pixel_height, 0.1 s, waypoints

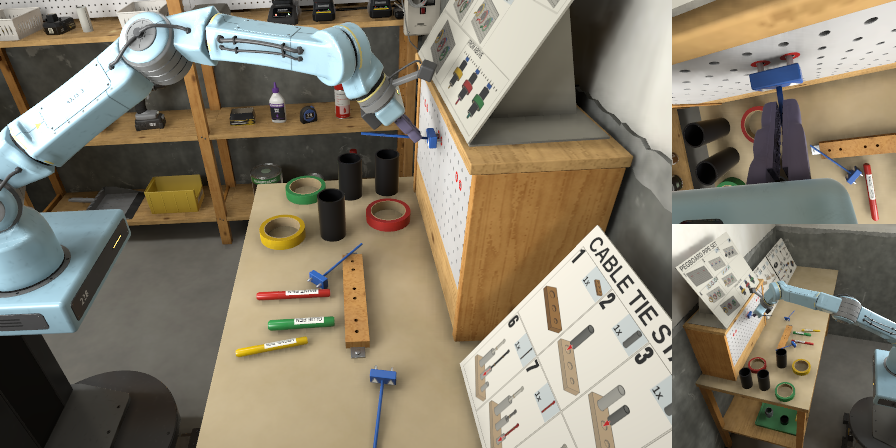R 118 377 803, 65 76 5, 0 6 -100, 3. Camera 643, -3 57 82, 100 5 0

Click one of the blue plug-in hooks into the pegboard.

R418133267500499501497
